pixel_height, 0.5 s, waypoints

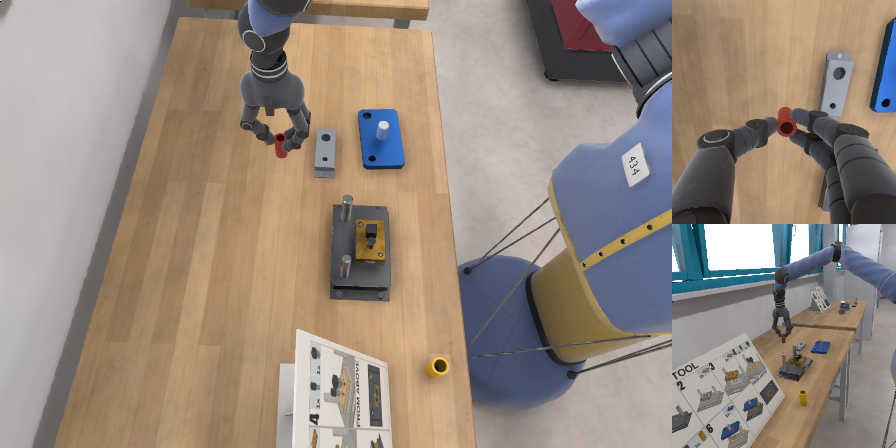R -89 697 552, 0 100 1, 100 0 -4, 14, tips 0 -19 176, 15 18 178, -15 18 178. Base. Camera 801, 4 89 46, 100 -4 0

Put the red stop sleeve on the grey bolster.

R288138171500499500486t500513495i500491497m500490496 B500500500
